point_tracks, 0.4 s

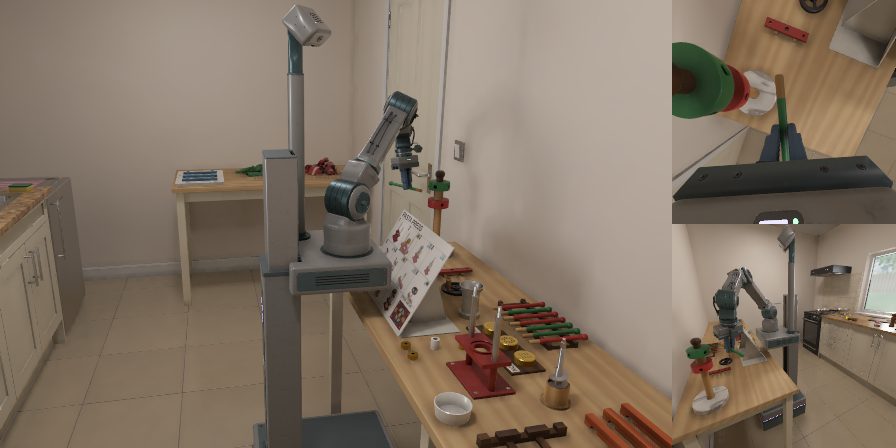R 285 -150 2173, 12 99 12, -79 17 -60, 11. Base. Camera 760, 1 -96 -29
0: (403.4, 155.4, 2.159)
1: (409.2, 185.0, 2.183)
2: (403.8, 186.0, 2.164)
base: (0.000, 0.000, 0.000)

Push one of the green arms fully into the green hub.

0: (404.2, 150.2, 2.227)
1: (409.3, 178.8, 2.255)
2: (407.1, 179.6, 2.239)
